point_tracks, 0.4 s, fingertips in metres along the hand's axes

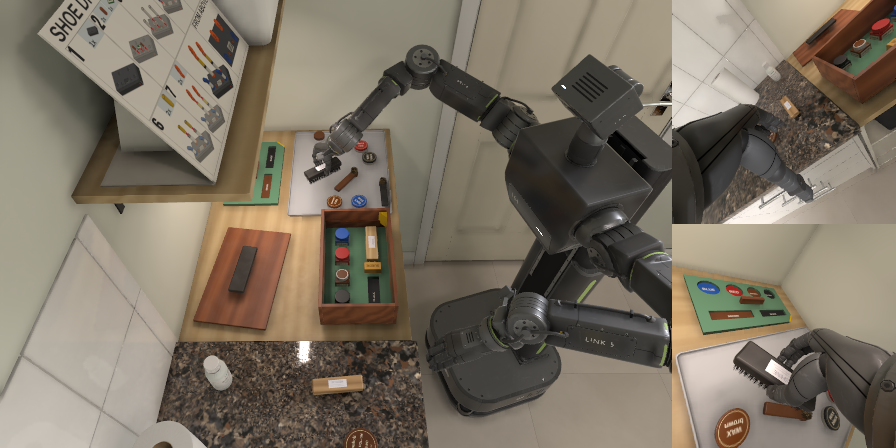R -41 -174 1381, -4 68 73, -53 -64 56, 29, tips 13 17 104, 20 59 105, 5 59 105, -8 33 49, -18 33 44. L 244 268 927, 4 63 78, 100 -5 -1, 81, tips 13 10 103, 18 -89 104, 3 -90 105, -11 -90 102, -24 -88 86. Base. Camera 1088, -3 -63 -78
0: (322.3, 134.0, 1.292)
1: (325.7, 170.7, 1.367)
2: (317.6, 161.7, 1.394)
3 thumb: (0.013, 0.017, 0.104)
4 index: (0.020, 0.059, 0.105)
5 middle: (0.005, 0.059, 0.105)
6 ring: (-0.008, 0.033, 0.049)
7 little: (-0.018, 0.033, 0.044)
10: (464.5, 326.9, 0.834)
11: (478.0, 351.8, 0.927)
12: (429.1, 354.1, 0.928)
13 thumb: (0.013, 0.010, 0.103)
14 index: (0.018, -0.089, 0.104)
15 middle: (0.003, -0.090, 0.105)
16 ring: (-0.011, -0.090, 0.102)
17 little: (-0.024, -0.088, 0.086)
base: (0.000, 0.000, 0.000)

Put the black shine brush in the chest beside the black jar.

0: (324.3, 156.3, 1.193)
1: (330.7, 193.2, 1.269)
2: (321.5, 188.4, 1.285)
3 thumb: (0.014, 0.038, 0.098)
4 index: (0.019, 0.049, 0.103)
5 middle: (0.005, 0.048, 0.102)
6 ring: (-0.009, 0.034, 0.049)
7 little: (-0.018, 0.034, 0.043)
10: (464.5, 327.1, 0.834)
11: (478.0, 351.9, 0.927)
12: (429.1, 354.2, 0.928)
